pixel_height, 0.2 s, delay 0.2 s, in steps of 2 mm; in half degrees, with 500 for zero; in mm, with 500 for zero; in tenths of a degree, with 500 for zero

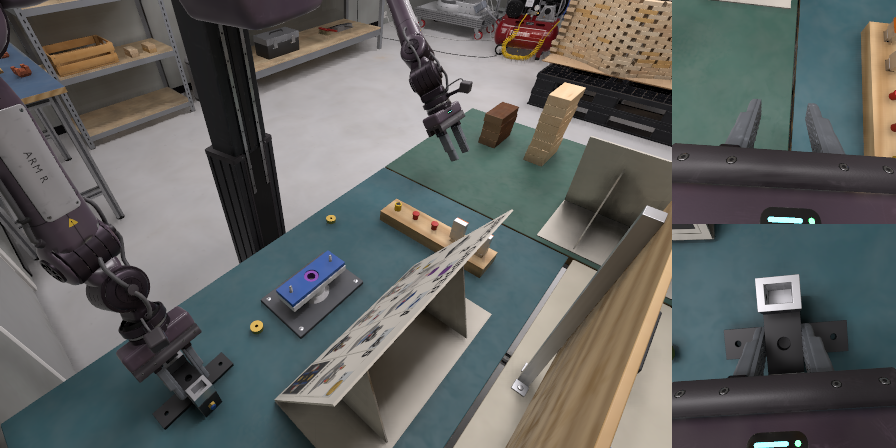R -259 617 268, 34 90 -28, -64 0 -77, 34. L 318 518 827, 46 77 -45, -69 0 -72, 46. Base. Camera 1455, -1 68 73, 100 2 0

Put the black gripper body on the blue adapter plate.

R186368437500500500466 L458151468 B500500500
